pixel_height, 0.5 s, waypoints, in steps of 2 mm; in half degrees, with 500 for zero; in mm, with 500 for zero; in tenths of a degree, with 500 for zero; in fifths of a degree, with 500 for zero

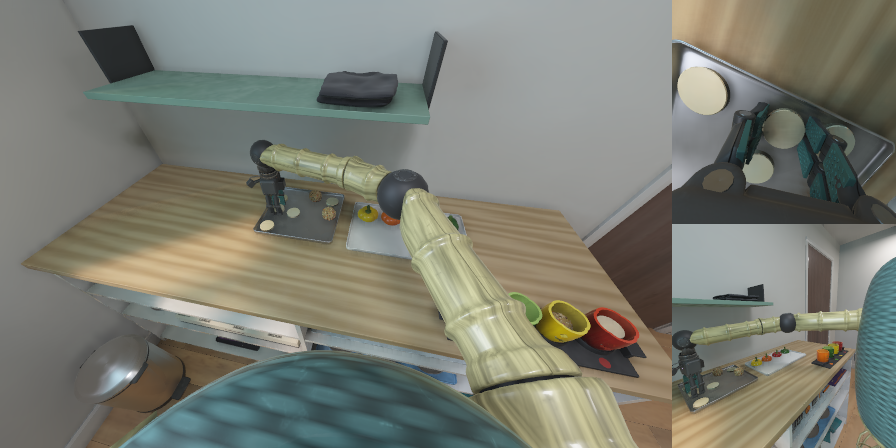R -238 596 689, 1 100 1, 4 -1 100, 50. Base. Head 11 45. Camera 1439, 0 71 70, 100 0 0

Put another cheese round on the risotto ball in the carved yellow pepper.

R277199439500502500494 B500500500
